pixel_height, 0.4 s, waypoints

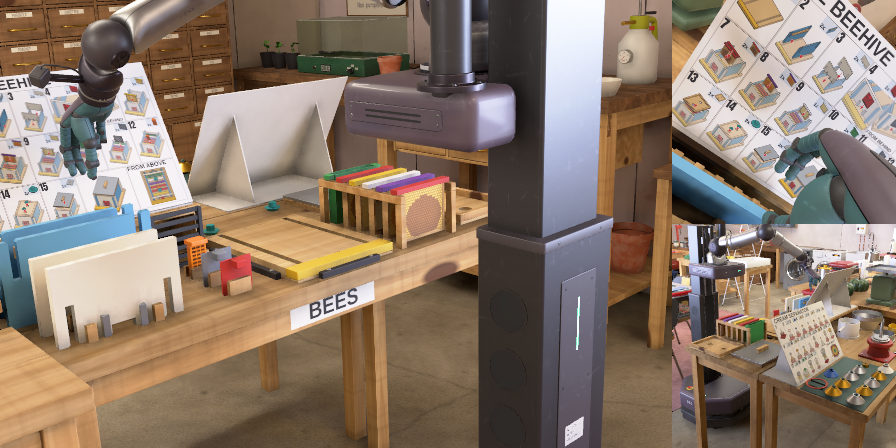R -439 285 1382, 1 100 0, -65 1 76, 40, tips 15 19 124, 24 74 125, 6 75 125, -10 41 66, -22 39 59. Base. Camera 501, -1 28 96, 100 5 0

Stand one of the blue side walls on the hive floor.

R054203166500500501501t500500500i500500500m500500500r500500500l500500500 B500500500
